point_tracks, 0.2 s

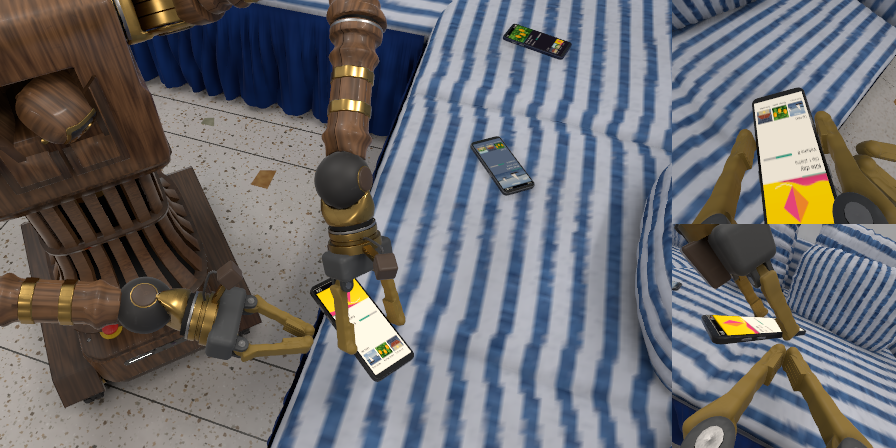R -44 153 737, 96 23 15, -8 76 -65, 0. L 49 141 752, 19 94 28, -77 32 -55, 74. Camera 1279, 0 -60 -80
0: (213.3, 318.5, 0.719)
1: (303.3, 330.4, 0.743)
2: (301.5, 343.7, 0.730)
10: (354.9, 244.8, 0.719)
11: (344.4, 341.5, 0.727)
12: (395.2, 312.5, 0.778)

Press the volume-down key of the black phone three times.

0: (189.2, 313.6, 0.714)
1: (280.7, 325.7, 0.738)
2: (278.4, 339.1, 0.725)
10: (370.8, 225.7, 0.743)
11: (362.5, 317.9, 0.753)
12: (407.1, 294.4, 0.798)
